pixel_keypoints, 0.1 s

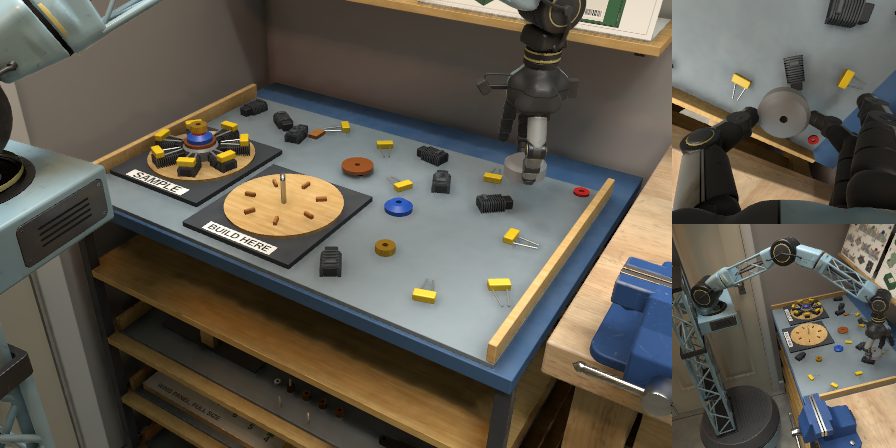R 339 -116 1277, 1 84 54, 10 -54 84, 65, tips 0 -46 176, 30 102 173, 0 42 178, -30 103 173. Camera 718, 0 -84 -54

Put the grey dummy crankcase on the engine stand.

R666295495660404500655377491t500516497i500497501m500477495r500499500
